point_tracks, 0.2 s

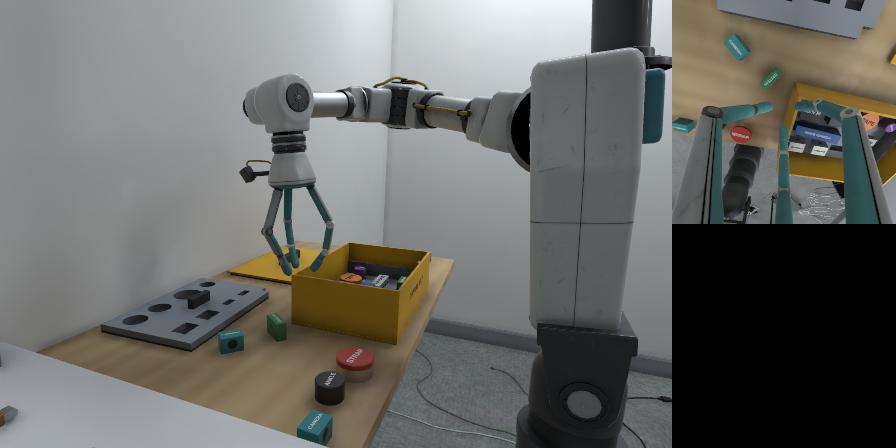R -67 76 744, 6 98 18, 64 -18 75, 39, tips 0 -26 199, 22 13 199, -22 13 199. Base. Camera 343, 2 -98 -19
0: (292.7, 199.2, 0.723)
1: (286.3, 268.9, 0.722)
2: (309.3, 260.7, 0.766)
3: (0.000, -0.026, 0.199)
4: (0.022, 0.013, 0.199)
5: (-0.022, 0.013, 0.199)
base: (0.000, 0.000, 0.000)

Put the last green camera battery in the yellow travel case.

0: (274.9, 209.4, 0.703)
1: (266.5, 279.6, 0.715)
2: (297.9, 270.4, 0.748)
3: (0.000, -0.028, 0.200)
4: (0.024, 0.014, 0.200)
5: (-0.024, 0.014, 0.200)
